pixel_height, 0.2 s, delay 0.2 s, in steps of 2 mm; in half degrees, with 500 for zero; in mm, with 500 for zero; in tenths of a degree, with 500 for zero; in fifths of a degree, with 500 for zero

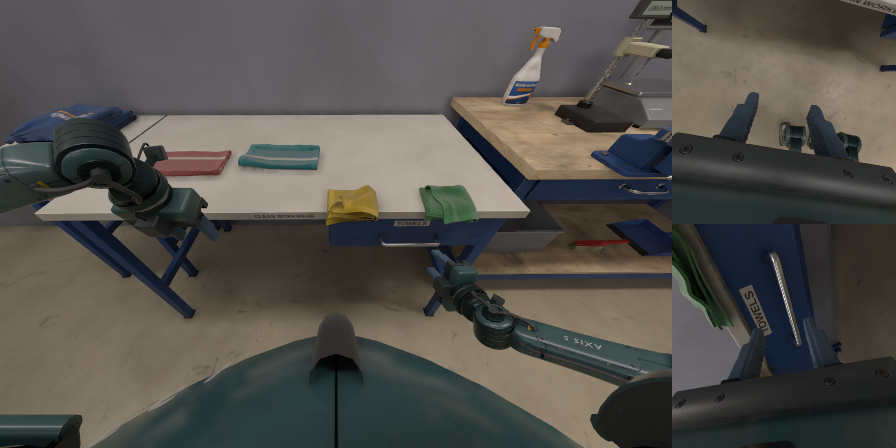R 265 504 346, -12 37 92, -4 93 -37, 45. L -276 330 294, 0 96 27, 100 0 -2, 57. Base. Head 0 46. Camera 1255, 0 72 70, 100 0 0

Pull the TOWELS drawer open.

R443269367496510492500 L195233462 B500500500 E500500
